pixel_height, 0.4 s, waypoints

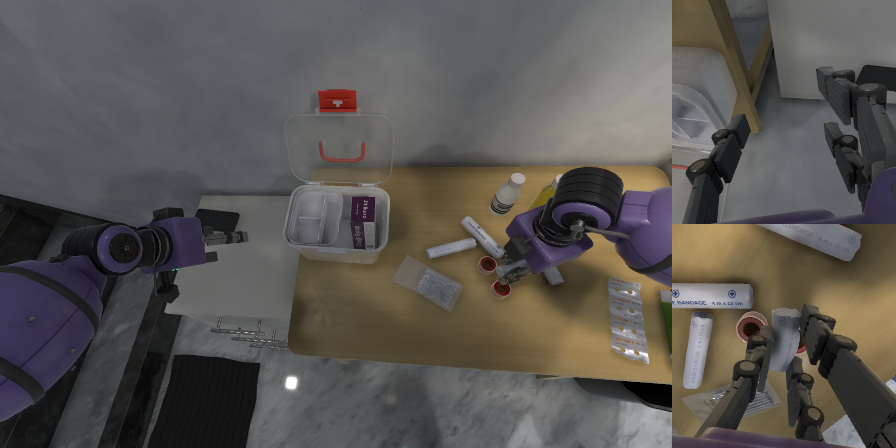R 287 644 230, 0 100 0, 34 0 -94, 19. L -297 570 281, 21 87 45, -97 25 -2, 71. Camera 723, -10 88 47, 99 11 0

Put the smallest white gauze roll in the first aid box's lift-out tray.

R471278076499467500495 L234247146493508506496
